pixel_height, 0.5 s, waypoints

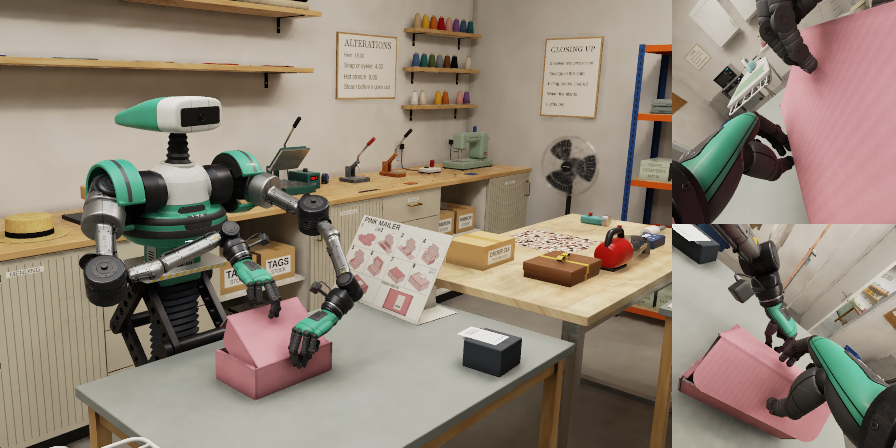R -175 566 1585, 10 99 -11, 69 -14 -71, 59, tips 15 9 124, 24 84 126, 6 83 125, -10 40 66, -22 39 59. L -77 661 1489, -19 97 -17, 69 25 68, 5, tips 15 -36 124, 23 -56 126, 6 -57 126, -10 -40 66, -22 -39 59. Base. Camera 726, 0 21 98, 100 -1 0

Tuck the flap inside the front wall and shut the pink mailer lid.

R267318142496500495487t498504501i500500499m500500500r500500500l500500500 L299361065500501500501t500500500i500500500m500500500r500500500l500500500 B500500500
